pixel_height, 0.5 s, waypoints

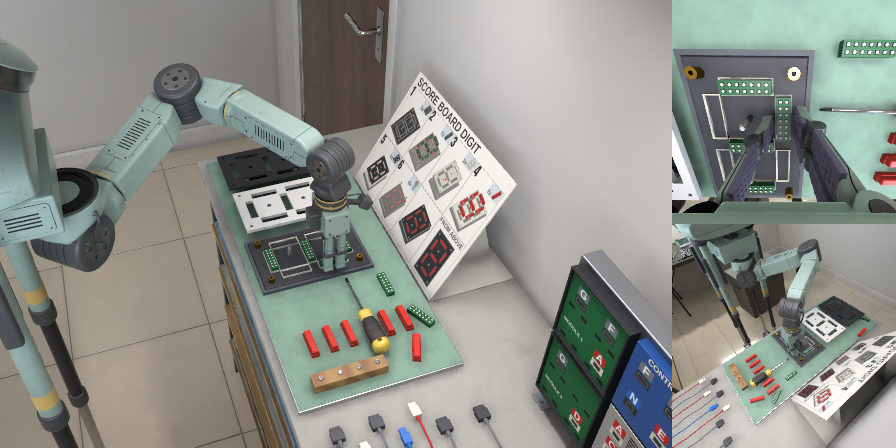R -7 1071 1082, 0 100 1, 34 1 -94, 27. Base. Camera 1115, 0 67 74, 100 0 0

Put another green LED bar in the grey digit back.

R347245097500491500544 B500500500
